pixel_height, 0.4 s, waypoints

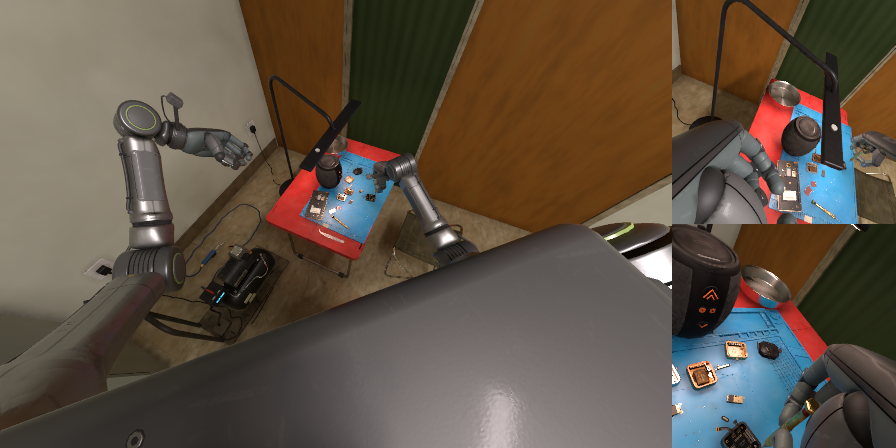R 174 729 627, -1 100 -1, -11 1 99, 0, tips 22 43 128, 23 65 130, 8 54 74, -12 52 66, -26 50 60. L -252 464 486, 74 59 -31, -7 -38 -92, 10, tips 21 -36 128, 21 -76 130, 7 -52 88, -12 -48 79, -25 -47 71. Camera 804, 0 85 52, 100 0 0

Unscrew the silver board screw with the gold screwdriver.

R377186076500605498500t501511495i501491495m500499501r501500500l501500500 L248163341500500500501t500500500i500500500m500500500r500500500l500500500
